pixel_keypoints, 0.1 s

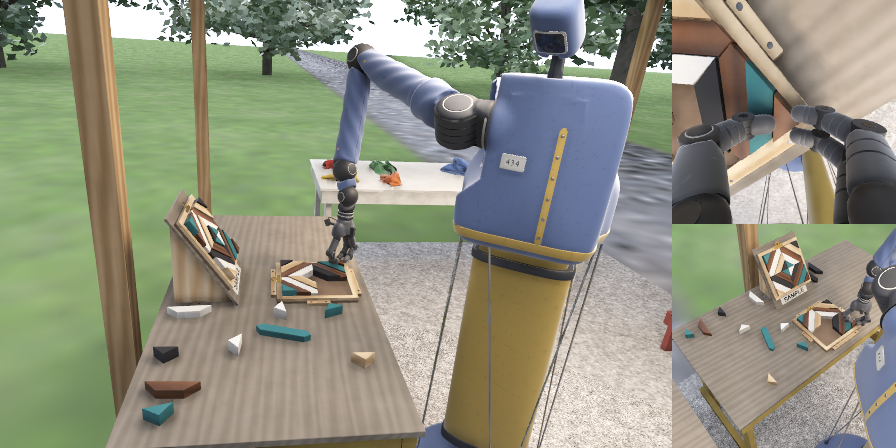R 13 145 1827, -12 94 31, 58 -18 79, 17, tips 0 -21 159, 15 17 161, -15 18 160. Base. Camera 1659, 6 -93 -35

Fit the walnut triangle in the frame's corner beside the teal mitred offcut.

R506509499499555496506550501t500498500i500502500m500502500 B500500500
